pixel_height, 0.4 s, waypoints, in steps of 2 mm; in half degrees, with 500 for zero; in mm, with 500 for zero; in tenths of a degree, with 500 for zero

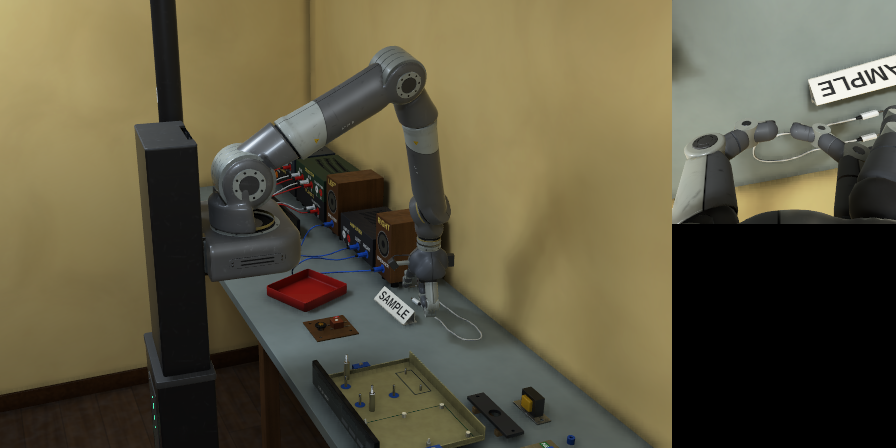R 231 995 1976, 1 100 4, -11 -4 99, 14, tips 0 -20 158, 30 125 157, 0 18 160, -30 125 157. Base. Camera 1860, 0 36 93, 100 0 0

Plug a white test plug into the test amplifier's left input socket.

R476324422497503500500t500500500i500500500m500500500r500499500 B500500500
